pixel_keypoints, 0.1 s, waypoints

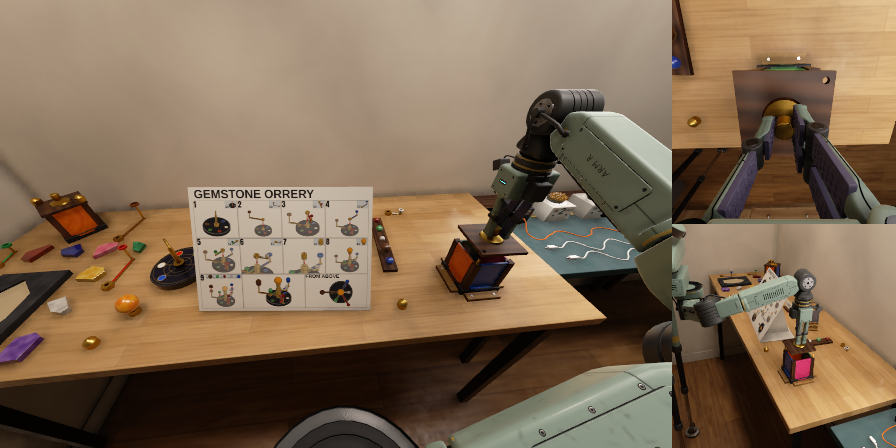R 374 9 521, 0 79 62, 100 -4 5, 18. Base. Camera 514, 0 -78 -62

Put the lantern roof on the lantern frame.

R682441518649509516662508516 B500500500
